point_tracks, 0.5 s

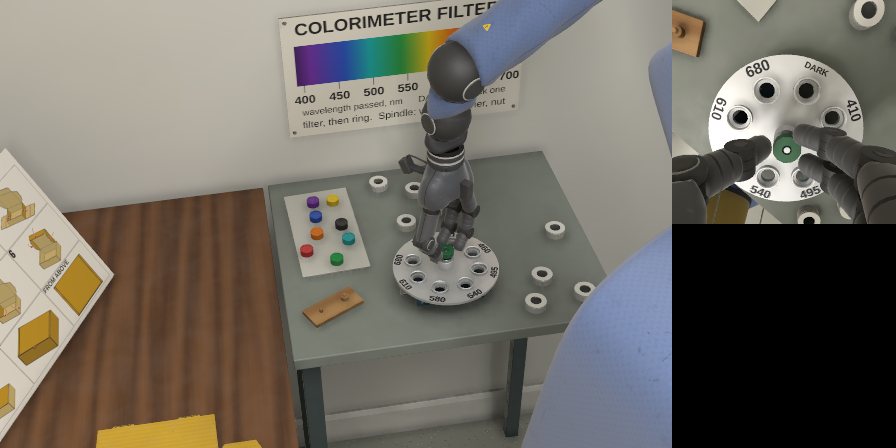R 184 35 1710, 5 77 64, 64 -52 57, 22, tips 0 -23 176, 15 17 177, -15 25 178. Camera 1226, -5 -77 -64
0: (443.9, 188.3, 1.633)
1: (435.7, 250.2, 1.698)
2: (449.8, 237.2, 1.722)
3: (0.000, -0.023, 0.176)
4: (0.015, 0.017, 0.177)
5: (-0.015, 0.025, 0.178)

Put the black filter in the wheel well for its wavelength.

0: (401.0, 164.3, 1.677)
1: (391.0, 224.5, 1.744)
2: (412.1, 214.4, 1.763)
3: (0.000, -0.024, 0.176)
4: (0.015, 0.023, 0.178)
